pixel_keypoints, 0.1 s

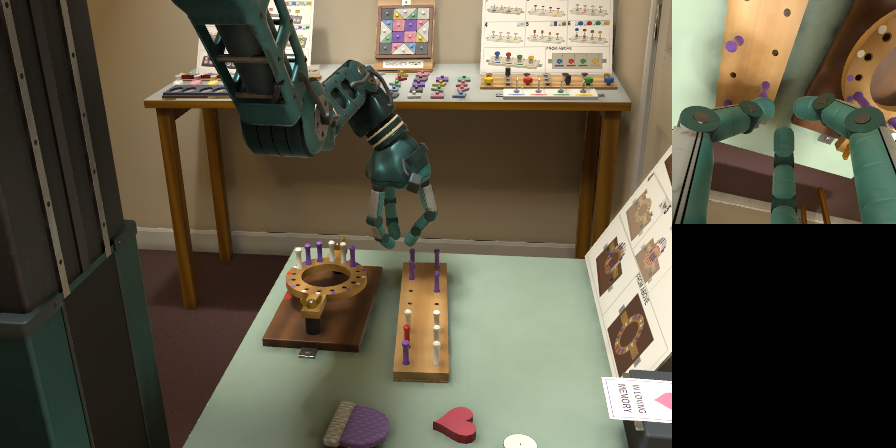R 97 19 1202, 4 92 39, -95 -9 31, 20, tips 0 -18 152, 16 9 152, -16 9 152. Base. Camera 595, -5 -92 -40

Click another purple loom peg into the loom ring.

R571422509586530510558528509t500501500i500500500m500500500 B500500500
